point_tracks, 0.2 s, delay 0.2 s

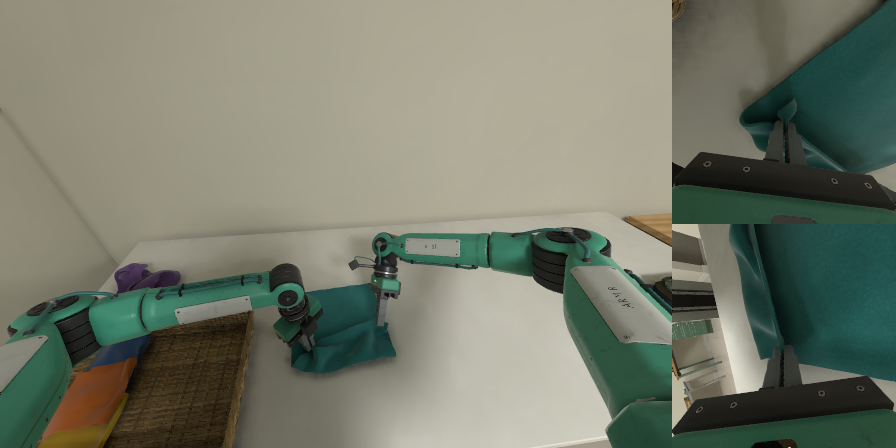R 121 268 672, -13 99 -10, -12 8 99, 3. L -70 306 622, 17 85 51, 64 -49 60, 4. Base. Head -5 36. Camera 646, 0 -81 -59
0: (383.5, 276.0, 0.684)
1: (379.8, 321.0, 0.661)
2: (377.4, 318.4, 0.683)
10: (295.6, 311.4, 0.561)
11: (310.8, 338.7, 0.629)
12: (304.1, 346.1, 0.614)
base: (0.000, 0.000, 0.000)
head: (-0.088, 0.629)

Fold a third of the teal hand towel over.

0: (382.8, 272.9, 0.689)
1: (380.4, 318.8, 0.654)
2: (375.5, 313.8, 0.700)
10: (296.2, 313.1, 0.566)
11: (313.8, 332.7, 0.651)
12: (294.1, 353.5, 0.608)
head: (-0.086, 0.630)
